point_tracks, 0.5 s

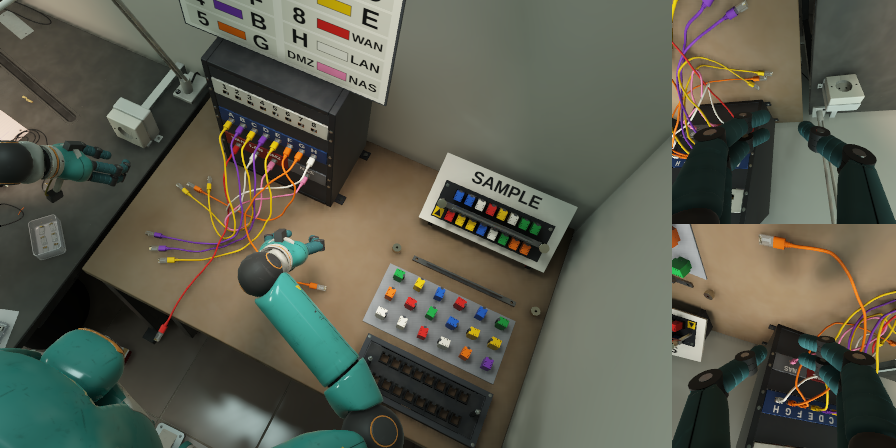R -74 32 1110, 20 -20 96, -98 1 20, 34, tips 0 -27 145, 12 24 147, -12 24 147. L -453 -127 1126, 36 -11 93, -79 -57 23, 31, tips 0 24 145, 12 -23 147, -12 -23 147. Base. Camera 1171, 3 -43 -90
0: (280.4, 254.7, 0.995)
1: (311.0, 239.1, 1.105)
2: (284.9, 239.2, 1.116)
3: (0.000, -0.027, 0.145)
4: (0.012, 0.024, 0.147)
5: (-0.012, 0.024, 0.147)
10: (64.0, 161.2, 1.014)
11: (103.2, 153.9, 1.132)
12: (120.5, 167.4, 1.120)
13: (0.000, 0.024, 0.145)
14: (0.012, -0.023, 0.147)
15: (-0.012, -0.023, 0.147)
base: (0.000, 0.000, 0.000)

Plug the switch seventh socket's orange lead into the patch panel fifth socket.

0: (295.8, 256.9, 1.003)
1: (318.6, 258.8, 1.119)
2: (298.9, 245.3, 1.124)
3: (0.000, -0.024, 0.146)
10: (64.0, 161.2, 1.014)
11: (103.2, 153.9, 1.132)
12: (120.6, 167.5, 1.120)
13: (0.000, 0.025, 0.145)
14: (0.012, -0.023, 0.146)
base: (0.000, 0.000, -0.001)
